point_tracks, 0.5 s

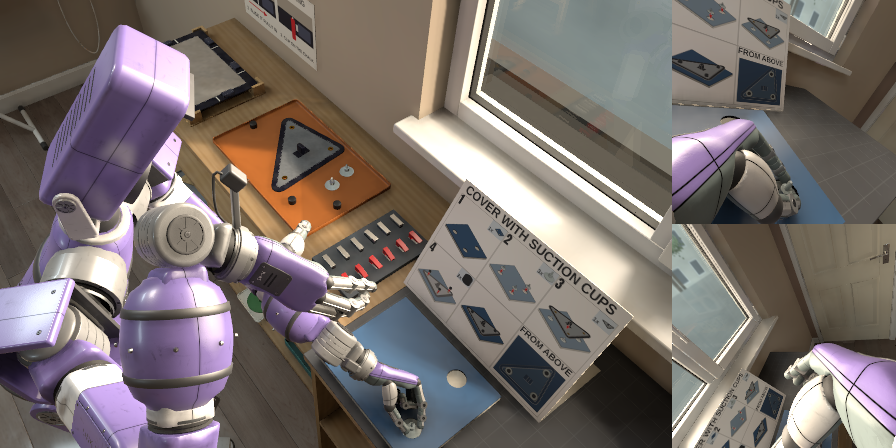R -2 45 777, 46 -15 87, 69 68 -25, 96, tips 15 -12 123, 21 106 124, 4 106 125, -13 107 122. L 150 394 1185, 27 96 -5, -94 25 -24, 7, tips 17 -31 124, 16 -61 126, 7 -45 64, -10 -43 56. Base. Camera 1195, -1 -64 -77
0: (283.5, 278.8, 0.672)
1: (303.3, 226.8, 0.792)
2: (365.0, 289.6, 0.763)
3: (0.015, -0.012, 0.123)
4: (0.021, 0.106, 0.124)
5: (0.004, 0.106, 0.125)
6: (-0.013, 0.107, 0.122)
10: (394.6, 363.9, 1.191)
11: (405.0, 425.6, 1.182)
12: (417.6, 421.0, 1.189)
13: (0.017, -0.031, 0.124)
14: (0.016, -0.061, 0.126)
15: (0.007, -0.045, 0.064)
16: (-0.010, -0.043, 0.056)
base: (0.000, 0.000, 0.000)

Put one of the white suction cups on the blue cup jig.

0: (283.8, 278.8, 0.672)
1: (303.5, 226.9, 0.792)
2: (365.2, 289.7, 0.763)
10: (391.4, 349.8, 1.178)
11: (402.5, 412.1, 1.169)
12: (417.2, 406.3, 1.177)
13: (0.016, -0.026, 0.124)
14: (0.015, -0.068, 0.125)
15: (0.007, -0.043, 0.067)
16: (-0.010, -0.042, 0.061)
